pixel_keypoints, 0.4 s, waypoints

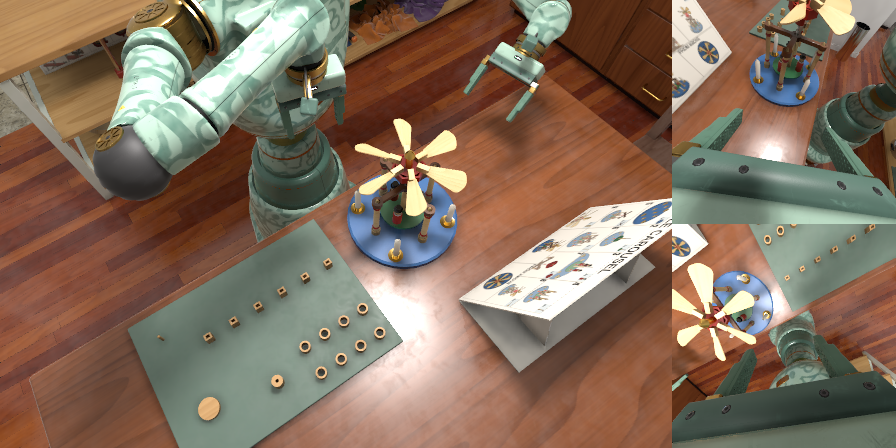R -38 -178 813, 6 47 88, -95 30 -10, 80. L 355 -280 1064, -53 79 32, -69 -62 38, 110. Base. Camera 1765, -5 -47 -88

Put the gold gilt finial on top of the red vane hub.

done
